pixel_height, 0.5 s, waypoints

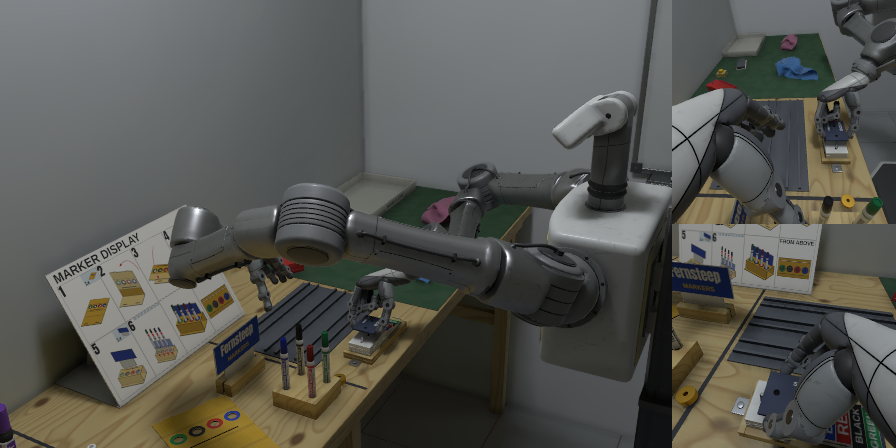R 35 853 1453, -27 85 -45, -83 3 56, 31, tips 13 16 134, 17 78 135, 7 49 68, -11 47 60. L -141 707 1354, 49 87 -9, -18 0 -98, 104, tips 9 10 133, 25 -112 135, 7 -113 135, -11 -113 131. Base. Camera 916, -1 39 92, 100 3 0

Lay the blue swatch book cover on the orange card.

R362327061499498502485t501528494i504474493m500499500r500500500 L277288209500500500500t500500500i500500500m500500500 B500500500
